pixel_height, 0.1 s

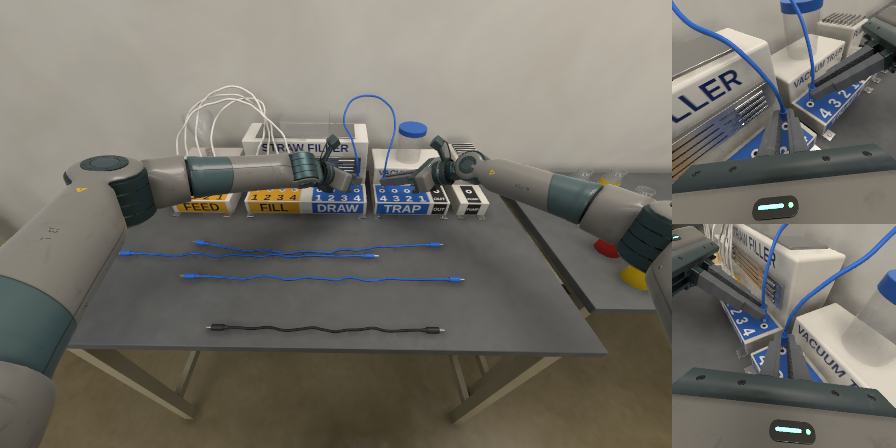R 155 474 696, -67 50 54, 63 0 78, 12. L 60 472 696, 54 54 65, 77 0 -64, 12. Base. Camera 569, 0 69 73, 100 0 0

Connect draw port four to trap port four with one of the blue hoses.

R385182083501500500488 L354183082500500500488 B500500500
